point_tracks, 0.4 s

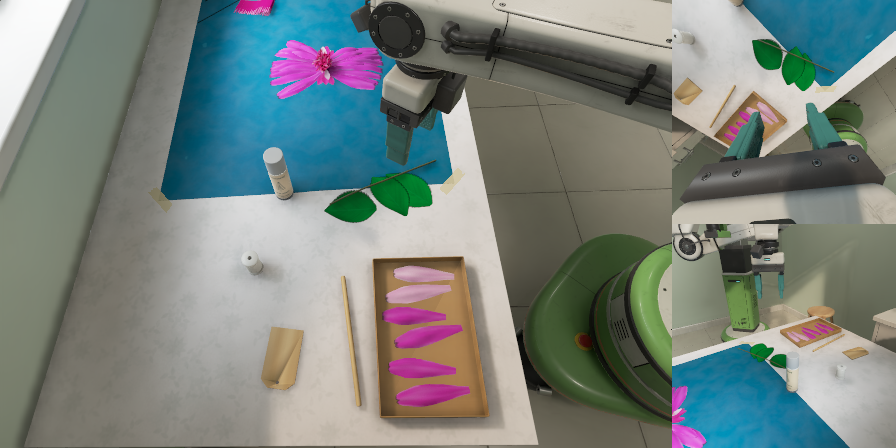R 100 -117 546, 4 48 88, 57 -73 37, 60. Camera 651, -5 -47 -88
0: (423.4, 60.6, 0.440)
1: (394.7, 155.3, 0.531)
2: (425.0, 115.7, 0.560)

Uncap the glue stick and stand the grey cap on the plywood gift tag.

0: (337.8, 54.0, 0.467)
1: (326.0, 145.3, 0.558)
2: (356.7, 106.8, 0.587)
